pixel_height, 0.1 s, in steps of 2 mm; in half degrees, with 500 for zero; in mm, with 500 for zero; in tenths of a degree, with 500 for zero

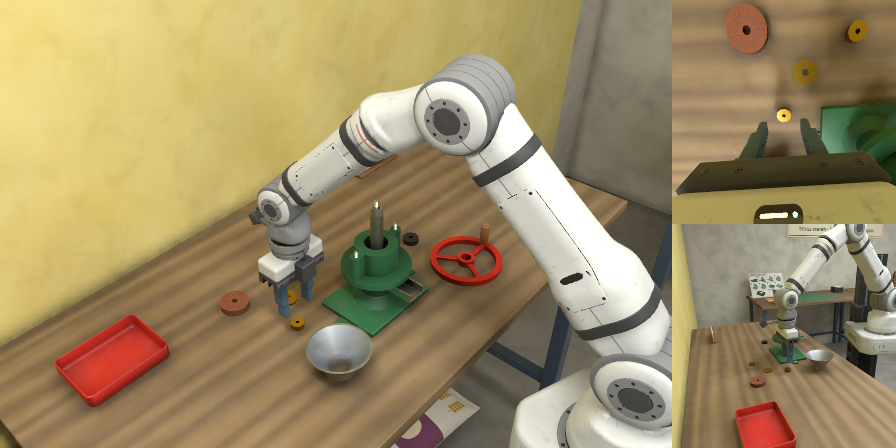R -99 824 864, 0 100 0, 68 0 73, 46. Base. Camera 1709, -2 60 80, 100 3 0

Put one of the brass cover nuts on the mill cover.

R295308433500499500500 B500500500
